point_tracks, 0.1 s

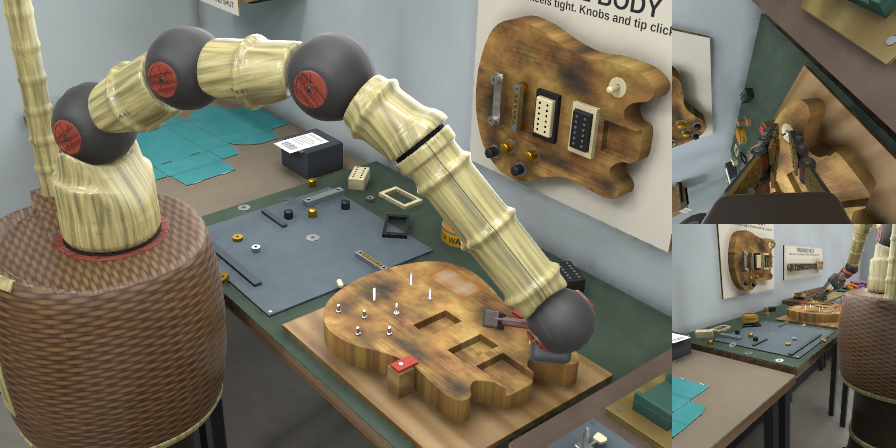R 320 175 1319, 15 20 97, -11 98 -19, 15. Base. Camera 1695, -2 -88 -47
0: (548.7, 330.0, 1.203)
1: (542.6, 324.9, 1.322)
2: (541.1, 347.5, 1.315)
base: (0.000, 0.000, 0.000)

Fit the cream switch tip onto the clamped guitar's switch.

0: (548.8, 329.5, 1.199)
1: (542.7, 324.4, 1.319)
2: (541.1, 347.1, 1.312)
